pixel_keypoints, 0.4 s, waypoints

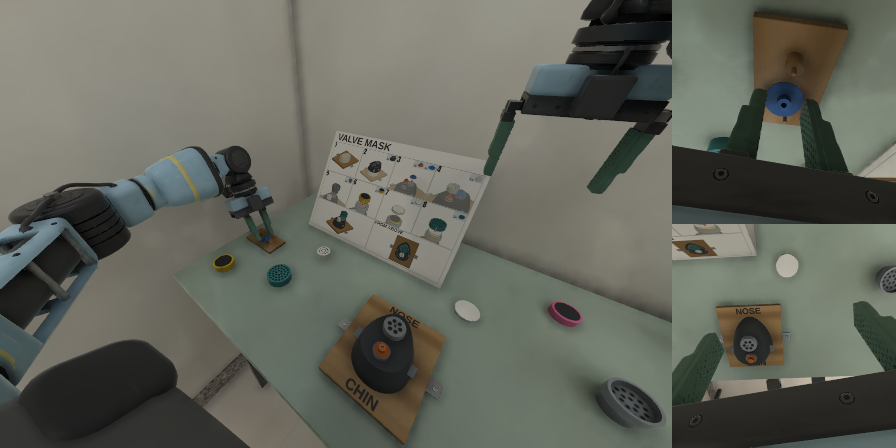R 279 -69 305, 0 80 60, 89 27 -37, 110. L -210 26 649, 26 89 37, 69 -44 57, 30. Base. Camera 443, 0 -80 -60

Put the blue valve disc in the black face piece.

R765263500 L411456503 B500500500
